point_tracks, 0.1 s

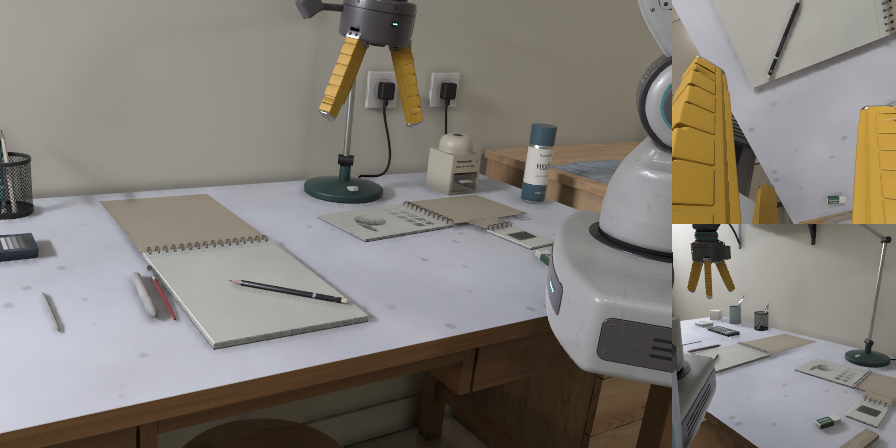R 29 -134 896, -17 93 34, -40 -37 84, 101. Camera 400, 7 -95 -31
0: (376.0, 18.9, 0.856)
1: (380.0, 129.0, 0.845)
2: (339.1, 105.1, 0.946)

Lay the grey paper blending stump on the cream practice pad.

0: (376.0, 18.9, 0.856)
1: (372.6, 124.7, 0.862)
2: (345.3, 108.7, 0.930)
